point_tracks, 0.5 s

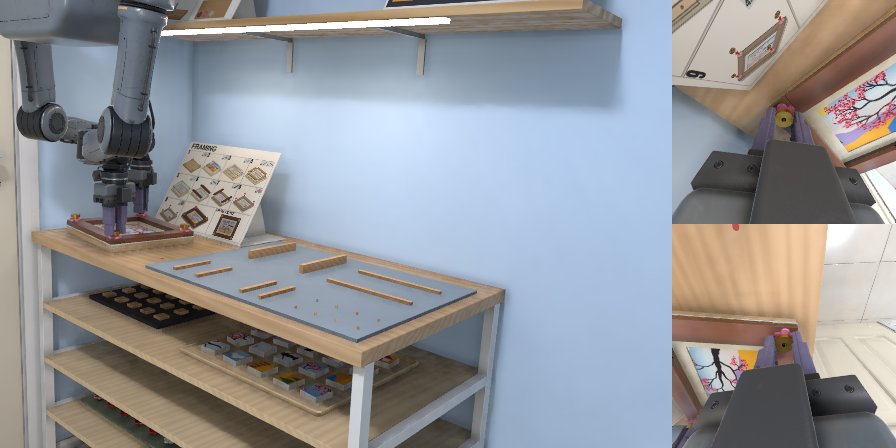R -575 14 1608, -6 98 18, -52 12 -85, 25. L -611 -49 1933, -6 98 18, -10 17 -98, 25. Base. Camera 402, 6 -98 -18
0: (113.8, 182.7, 1.587)
1: (121.0, 227.5, 1.627)
2: (106.9, 229.7, 1.589)
10: (139.9, 169.0, 1.912)
11: (136.8, 208.3, 1.911)
12: (142.6, 206.2, 1.956)
base: (0.000, 0.000, 0.000)

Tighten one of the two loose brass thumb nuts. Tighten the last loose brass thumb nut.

0: (113.8, 182.7, 1.586)
1: (124.0, 226.8, 1.636)
2: (103.9, 230.2, 1.582)
10: (140.0, 169.3, 1.913)
11: (135.5, 209.0, 1.903)
12: (144.0, 206.0, 1.966)
